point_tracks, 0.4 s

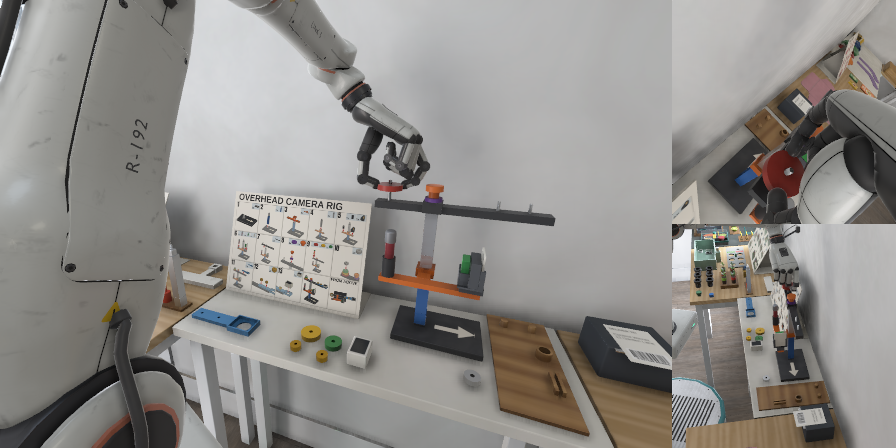R 121 -77 672, -2 95 31, 99 6 -11, 28, tips 23 33 157, 23 100 156, 9 64 89, -14 61 79, -31 60 72. Camera 481, 1 -95 -31
0: (393.3, 132.7, 0.636)
1: (378.2, 188.1, 0.675)
2: (399.7, 189.0, 0.670)
3: (0.023, 0.033, 0.157)
4: (0.023, 0.100, 0.156)
5: (0.009, 0.064, 0.089)
6: (-0.014, 0.061, 0.079)
7: (-0.031, 0.060, 0.072)

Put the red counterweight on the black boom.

0: (392.9, 137.5, 0.638)
1: (381.3, 192.5, 0.677)
2: (395.8, 193.2, 0.673)
3: (0.025, 0.050, 0.151)
4: (0.025, 0.085, 0.151)
6: (-0.014, 0.062, 0.079)
